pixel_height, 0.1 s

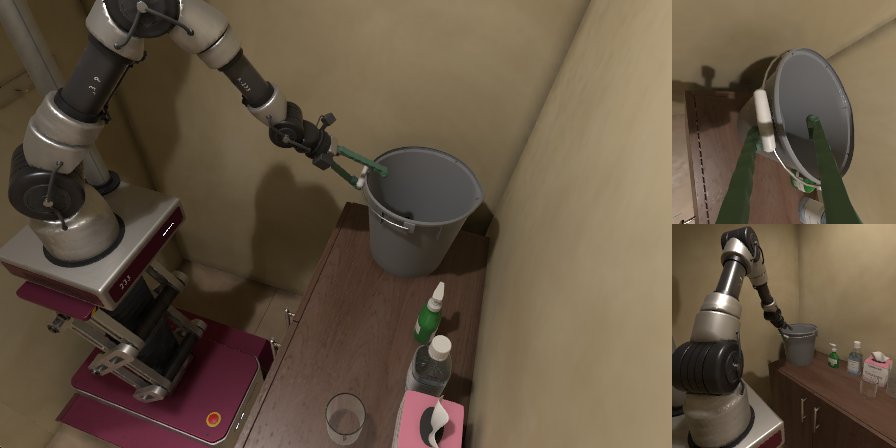R 101 701 778, 74 66 11, 66 -71 -22, 69. Camera 955, 2 75 66, 100 -3 0

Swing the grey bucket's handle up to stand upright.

R369173266500500500499
